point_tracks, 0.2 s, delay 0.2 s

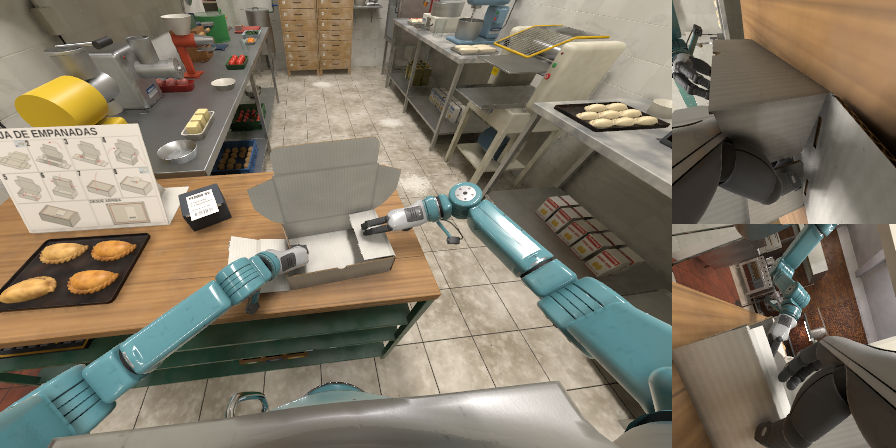R 111 17 618, -54 27 80, -82 4 -57, 54, tips 15 13 125, 20 82 125, 4 82 125. L -126 77 639, -24 -14 96, -96 18 -22, 0, tips 16 -40 124, 22 -52 125, 6 -51 125. Base. Camera 559, 0 -65 -76
0: (410.4, 216.7, 0.522)
1: (384.7, 228.5, 0.639)
2: (365.3, 230.0, 0.597)
3: (0.015, 0.013, 0.125)
4: (0.020, 0.082, 0.125)
5: (0.004, 0.082, 0.125)
10: (293.6, 263.2, 0.524)
11: (287.2, 250.9, 0.637)
12: (294.2, 249.5, 0.641)
13: (0.016, -0.040, 0.124)
14: (0.022, -0.052, 0.125)
15: (0.006, -0.051, 0.125)
base: (0.000, 0.000, 0.000)

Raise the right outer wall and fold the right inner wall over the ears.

0: (408.2, 221.0, 0.531)
1: (382.5, 230.6, 0.645)
2: (368.4, 232.3, 0.618)
3: (0.016, 0.020, 0.124)
4: (0.021, 0.076, 0.125)
5: (0.004, 0.077, 0.125)
10: (293.7, 263.9, 0.526)
11: (287.2, 251.7, 0.639)
12: (294.2, 250.2, 0.644)
13: (0.024, -0.069, 0.110)
14: (0.019, -0.032, 0.114)
15: (0.005, -0.041, 0.120)
